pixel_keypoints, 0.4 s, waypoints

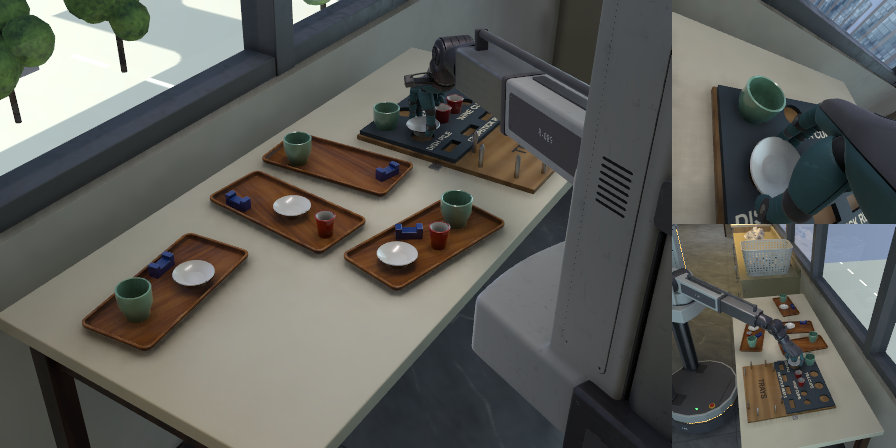R 185 -218 1901, 1 83 56, -27 -54 80, 64, tips 15 7 122, 24 86 123, 6 87 123, -8 28 64, -17 31 56. Base. Camera 1755, -2 -83 -56

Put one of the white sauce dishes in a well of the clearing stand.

R587275503590362506579340500t501514499i499490500m500495500r500500500l501500501 B500500500
